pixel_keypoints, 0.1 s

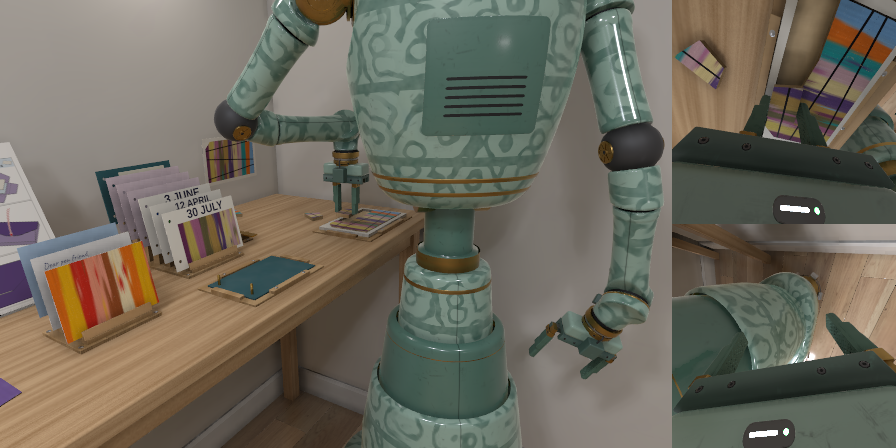R 487 298 979, -30 73 61, 92 40 -3, 110. L 28 -41 1191, 2 96 28, 88 12 -46, 38. Base. Camera 1139, -2 -96 -28

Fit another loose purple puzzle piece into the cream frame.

R757654500 L509413502518481503501478500 B500500500
